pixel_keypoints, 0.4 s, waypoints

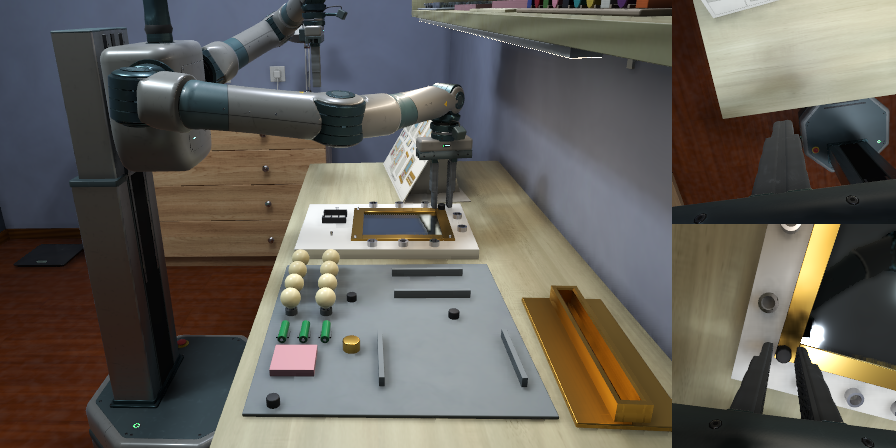R 267 -54 1419, 3 93 36, -100 5 -6, 27. L -58 -430 1711, 3 93 35, -5 36 -93, 0. Base. Camera 512, -3 -93 -36

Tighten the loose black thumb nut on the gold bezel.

R606398500610466500598467500 L478227500480290498480288503 B500499500
